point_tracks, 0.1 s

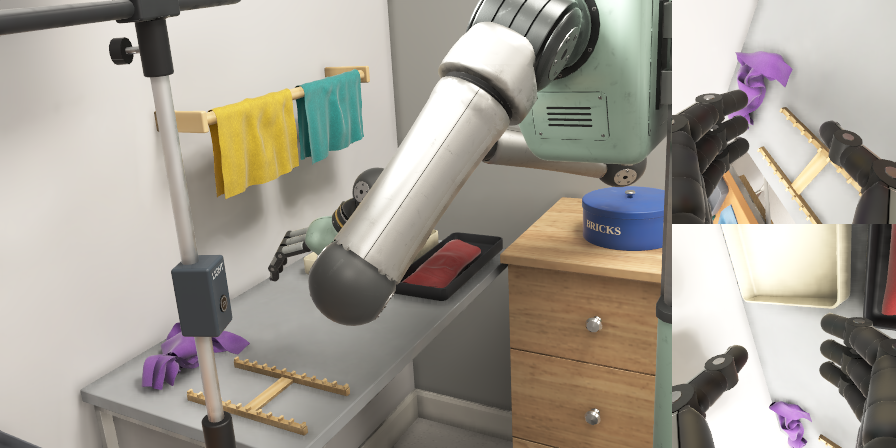R 99 -13 1554, -47 65 60, 64 72 -28, 60, tips 0 -40 145, 23 38 147, 0 38 147, -23 38 147. L -64 94 1280, -55 61 57, 80 58 15, 59, tips 0 39 145, 23 -37 146, 0 -38 147, -23 -38 147. Base. Camera 1393, -9 -95 -31
0: (412.6, 177.4, 1.482)
1: (369.6, 203.0, 1.565)
2: (394.7, 230.3, 1.543)
3: (0.000, -0.040, 0.145)
4: (0.023, 0.038, 0.147)
5: (0.000, 0.038, 0.147)
6: (-0.023, 0.038, 0.147)
10: (336.1, 235.4, 1.212)
11: (316.5, 290.3, 1.286)
12: (279.3, 264.3, 1.274)
13: (0.000, 0.039, 0.145)
14: (0.023, -0.037, 0.146)
15: (0.000, -0.038, 0.147)
16: (-0.023, -0.038, 0.147)
base: (0.000, 0.000, 0.000)

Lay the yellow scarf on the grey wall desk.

0: (411.2, 178.1, 1.475)
1: (364.9, 199.9, 1.555)
2: (388.5, 229.0, 1.538)
3: (0.000, -0.040, 0.144)
4: (0.023, 0.038, 0.146)
5: (0.000, 0.039, 0.146)
6: (-0.023, 0.038, 0.146)
10: (339.0, 234.7, 1.218)
11: (316.6, 287.8, 1.293)
12: (281.3, 259.0, 1.283)
14: (0.023, -0.038, 0.146)
